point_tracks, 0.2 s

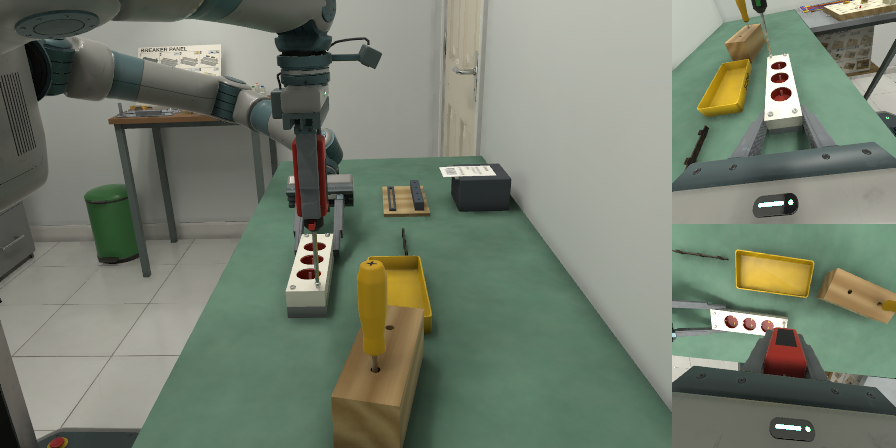R -32 -29 782, 4 93 37, -7 37 -93, 42. L -34 45 1013, -3 78 -62, -100 2 7, 58. Base. Camera 443, -4 -93 -37
0: (307.0, 116.8, 0.738)
1: (314.6, 195.1, 0.811)
2: (309.7, 210.0, 0.753)
10: (319.3, 198.2, 1.088)
11: (295.1, 248.4, 1.016)
12: (337.8, 247.6, 1.010)
base: (0.000, 0.000, 0.000)

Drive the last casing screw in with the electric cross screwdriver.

0: (307.4, 124.9, 0.742)
1: (314.5, 203.2, 0.810)
2: (310.5, 216.0, 0.762)
10: (319.1, 198.5, 1.087)
11: (297.8, 249.1, 1.016)
12: (334.7, 248.5, 1.011)
